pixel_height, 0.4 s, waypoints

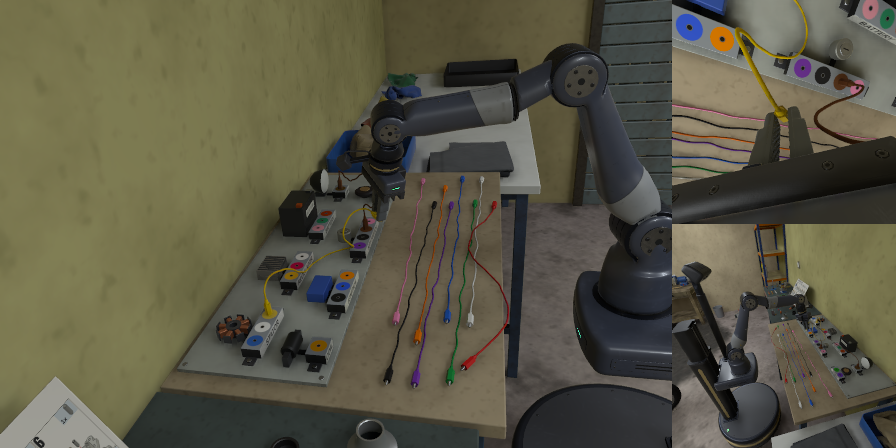R 36 542 1069, -14 96 24, -35 -27 90, 12. Base. Camera 684, -5 46 88, 99 11 0

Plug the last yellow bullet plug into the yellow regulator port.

R350224145485517526488 B500500500
